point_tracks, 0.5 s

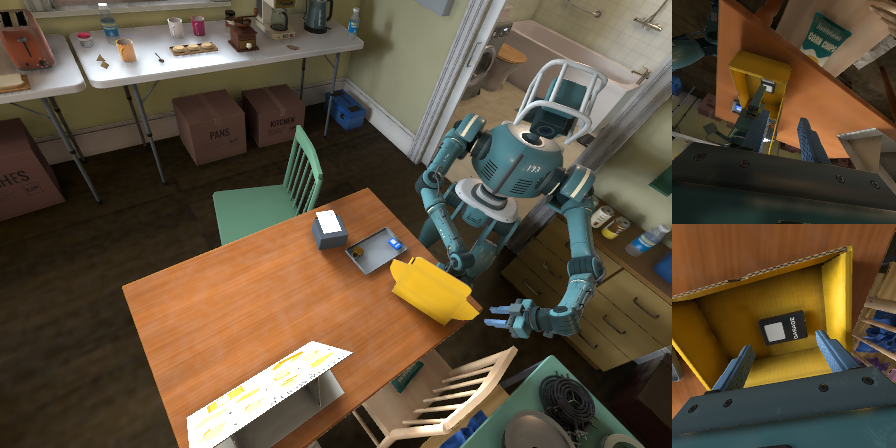R 382 252 1273, -16 64 75, 81 52 -27, 86. L 497 294 1084, -56 16 81, -58 62 -52, 40. Base. Camera 1147, 16 -63 -76
0: (450.2, 273.4, 1.183)
1: (424.6, 282.2, 1.288)
2: (449.8, 298.4, 1.259)
10: (529.5, 317.6, 0.987)
11: (487.7, 322.5, 1.069)
12: (494.1, 308.1, 1.100)
base: (0.000, 0.000, 0.000)

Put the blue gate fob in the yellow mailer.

0: (436.8, 243.1, 1.210)
1: (414.3, 254.1, 1.316)
2: (435.6, 269.2, 1.286)
10: (529.5, 317.5, 0.987)
11: (487.7, 322.4, 1.069)
12: (494.1, 308.1, 1.100)
